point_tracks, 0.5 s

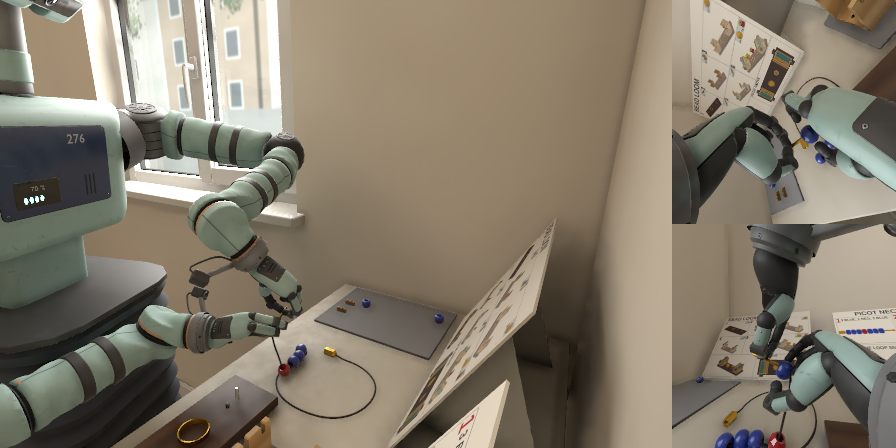R -93 182 636, 82 28 50, 57 -36 -74, 19, tips 14 17 90, 14 61 91, 6 37 62. L -89 156 655, 5 77 63, -94 -17 29, 0, tips 15 -31 91, 18 -42 92, 5 -38 53. Base. Camera 1242, 0 -96 -27
0: (211.7, 318.2, 0.576)
1: (275.5, 330.7, 0.650)
2: (286.1, 327.3, 0.621)
3: (0.014, 0.017, 0.090)
4: (0.014, 0.061, 0.091)
5: (0.006, 0.037, 0.062)
10: (274.4, 263.8, 0.579)
11: (279.9, 310.0, 0.658)
12: (290.1, 312.8, 0.652)
13: (0.015, -0.031, 0.091)
14: (0.018, -0.042, 0.092)
15: (0.005, -0.038, 0.053)
base: (0.000, 0.000, 0.000)

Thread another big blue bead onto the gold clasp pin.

0: (211.4, 318.5, 0.575)
1: (275.2, 331.0, 0.650)
2: (286.0, 327.6, 0.620)
4: (0.014, 0.062, 0.091)
10: (262.1, 276.4, 0.554)
11: (278.3, 307.7, 0.652)
12: (288.7, 309.9, 0.646)
13: (0.017, -0.036, 0.089)
14: (0.017, -0.037, 0.088)
